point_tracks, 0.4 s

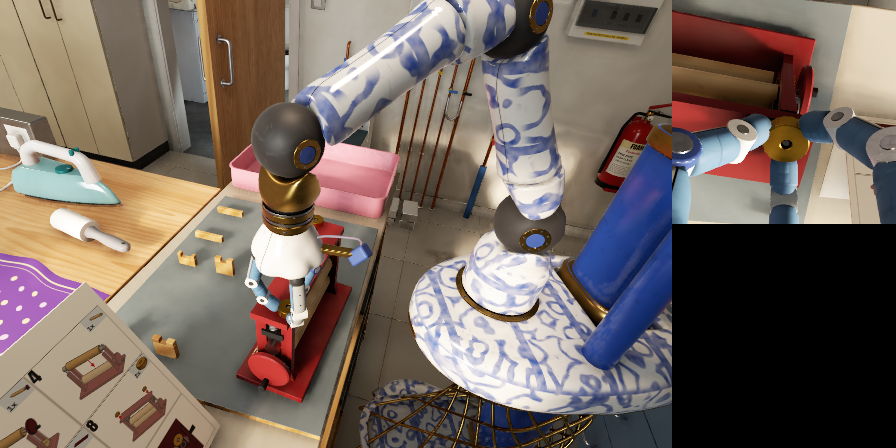R -67 114 542, -8 79 61, -62 44 -65, 20, tips 0 -17 146, 17 9 146, -16 9 146. Base. Camera 621, 8 -80 -60
0: (287.4, 238.7, 0.469)
1: (297.1, 295.9, 0.555)
2: (277.0, 312.2, 0.529)
3: (0.000, -0.017, 0.146)
4: (0.017, 0.009, 0.146)
5: (-0.016, 0.009, 0.146)
base: (0.000, 0.000, 0.000)

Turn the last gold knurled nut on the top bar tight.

0: (287.0, 238.5, 0.468)
1: (296.0, 304.1, 0.542)
2: (277.6, 303.9, 0.539)
3: (0.000, 0.001, 0.137)
4: (-0.006, -0.003, 0.132)
5: (0.005, -0.002, 0.133)
